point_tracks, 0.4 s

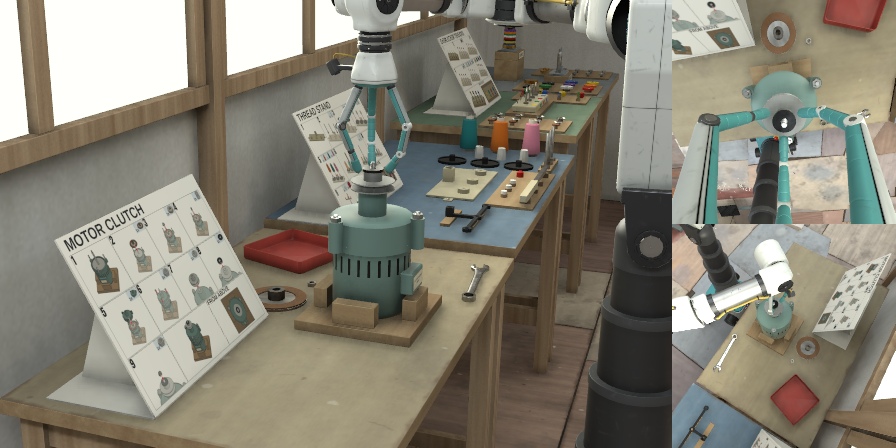R 67 -107 1709, 0 96 29, 86 -15 50, 48, tips 0 -31 199, 27 15 199, -26 15 199. Base. Camera 696, 1 -96 -29
0: (372.9, 97.1, 1.674)
1: (356.0, 165.8, 1.692)
2: (387.8, 161.2, 1.726)
3: (0.000, -0.031, 0.199)
4: (0.027, 0.015, 0.199)
5: (-0.026, 0.015, 0.199)
base: (0.000, 0.000, 0.000)

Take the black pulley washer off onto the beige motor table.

0: (373.0, 97.4, 1.675)
1: (358.1, 165.8, 1.695)
2: (385.6, 161.8, 1.725)
3: (0.000, -0.026, 0.199)
4: (0.023, 0.013, 0.199)
5: (-0.022, 0.013, 0.199)
